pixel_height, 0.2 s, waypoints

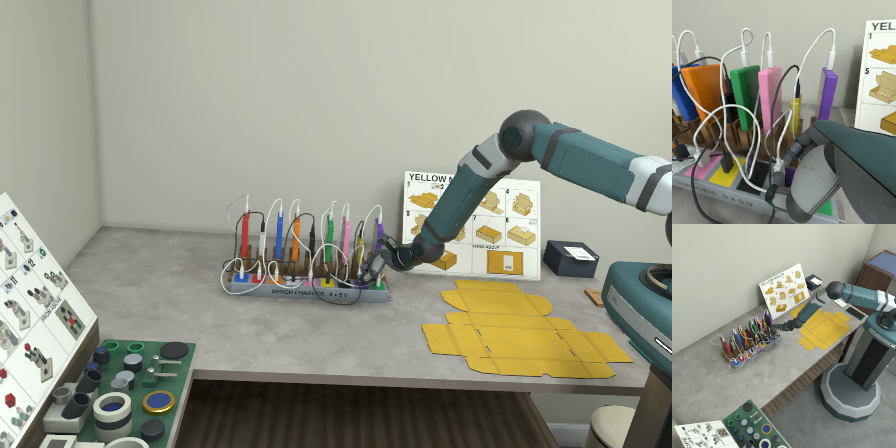R 124 658 1304, -64 77 0, 4 4 100, 5, tips 20 32 108, 18 57 110, 6 45 62. Base. Camera 707, 4 37 93, 100 -10 0

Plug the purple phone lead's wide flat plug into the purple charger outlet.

R358279046500500499495t499517490i504480487m500500500 B500500500
